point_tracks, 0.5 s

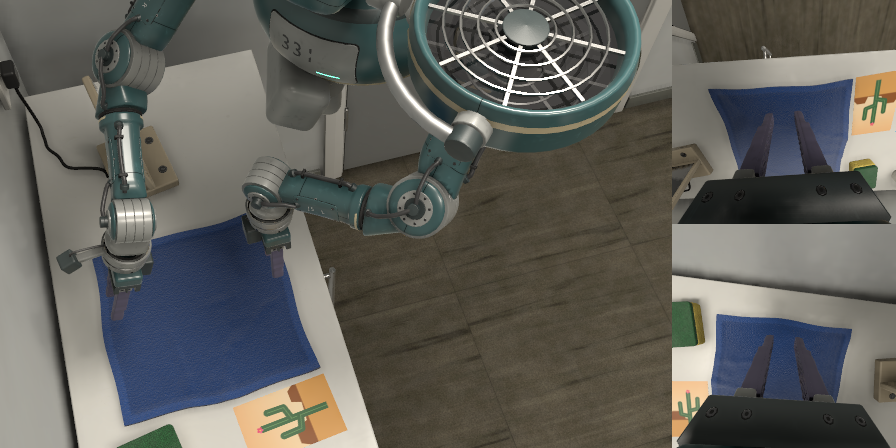R -343 121 1447, -28 55 79, -31 -83 47, 30. L -99 57 1488, -2 50 86, 31 83 -47, 30. Camera 1439, 2 -50 -87
0: (121.9, 260.8, 1.352)
1: (117.1, 315.1, 1.435)
2: (110.7, 286.9, 1.458)
10: (269.9, 221.0, 1.384)
11: (277.3, 272.3, 1.476)
12: (268.5, 245.7, 1.500)

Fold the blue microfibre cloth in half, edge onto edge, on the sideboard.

0: (126.7, 273.6, 1.388)
1: (121.8, 325.9, 1.470)
2: (115.4, 298.1, 1.494)
10: (271.1, 234.4, 1.420)
11: (278.2, 283.7, 1.512)
12: (269.6, 257.5, 1.536)
